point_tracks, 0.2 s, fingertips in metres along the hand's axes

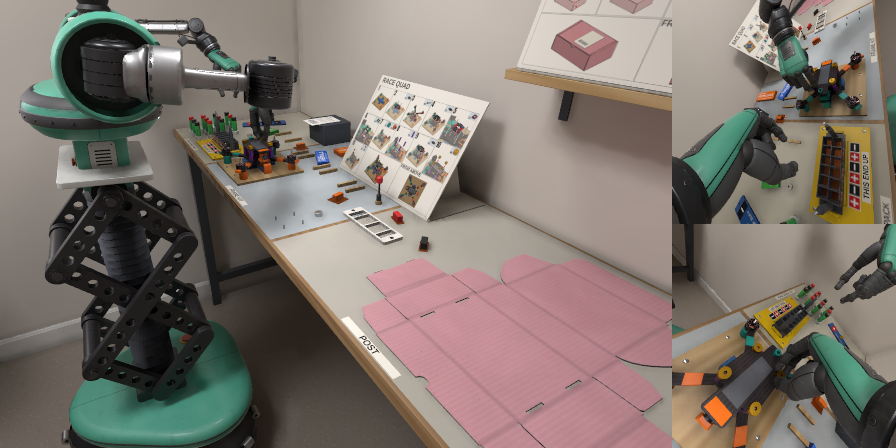R -226 -272 1377, 1 88 47, -72 -32 62, 5, tips 15 37 124, 23 57 125, 6 57 125, -10 40 65, -21 39 59. L -359 -437 1490, 1 88 47, -92 -17 35, 21, tips 15 -22 125, 16 -72 125, 6 -44 75, -10 -40 66, -21 -39 60. Base. Camera 494, -1 -88 -47
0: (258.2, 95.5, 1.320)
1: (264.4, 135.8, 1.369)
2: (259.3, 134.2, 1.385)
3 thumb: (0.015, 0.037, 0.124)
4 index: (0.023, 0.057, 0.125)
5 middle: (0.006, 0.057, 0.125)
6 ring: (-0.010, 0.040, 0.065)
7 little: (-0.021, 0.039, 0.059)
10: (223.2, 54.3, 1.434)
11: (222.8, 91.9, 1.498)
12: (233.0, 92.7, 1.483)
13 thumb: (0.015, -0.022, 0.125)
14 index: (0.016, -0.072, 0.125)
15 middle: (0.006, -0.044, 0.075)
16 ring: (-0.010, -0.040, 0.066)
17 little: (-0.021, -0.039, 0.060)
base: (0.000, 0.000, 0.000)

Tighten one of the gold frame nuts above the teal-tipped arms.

0: (258.2, 95.3, 1.320)
1: (263.3, 135.5, 1.370)
2: (260.3, 134.0, 1.384)
3 thumb: (0.016, 0.045, 0.121)
4 index: (0.023, 0.053, 0.124)
5 middle: (0.006, 0.053, 0.123)
6 ring: (-0.010, 0.040, 0.063)
7 little: (-0.021, 0.039, 0.057)
10: (223.0, 54.2, 1.434)
11: (222.7, 91.8, 1.497)
12: (232.8, 92.7, 1.483)
13 thumb: (0.016, -0.022, 0.125)
14 index: (0.015, -0.071, 0.125)
15 middle: (0.005, -0.044, 0.075)
16 ring: (-0.010, -0.040, 0.067)
